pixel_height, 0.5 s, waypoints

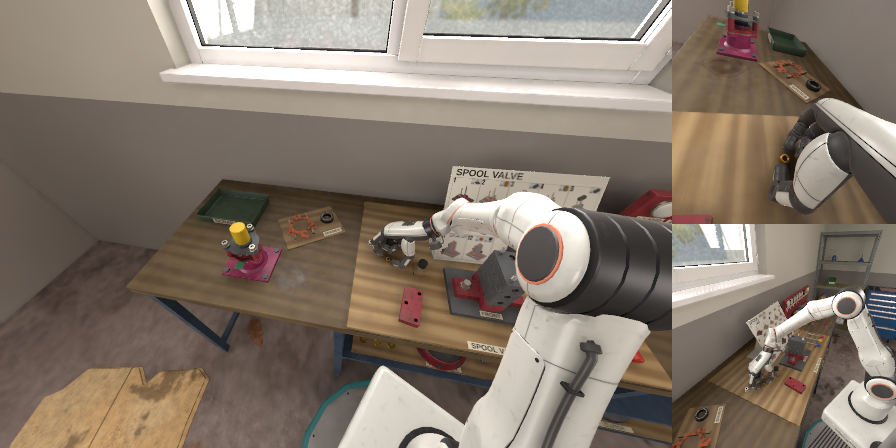R 181 674 454, -19 96 -21, -77 -1 64, 12, tips 25 42 154, 25 91 156, 9 61 105, -14 57 94, -30 56 84. Base. Camera 687, 0 73 69, 100 0 0

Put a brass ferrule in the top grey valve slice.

R386260013500500500492t500505500i501494500m500500500r500500499l500500500 B500500500
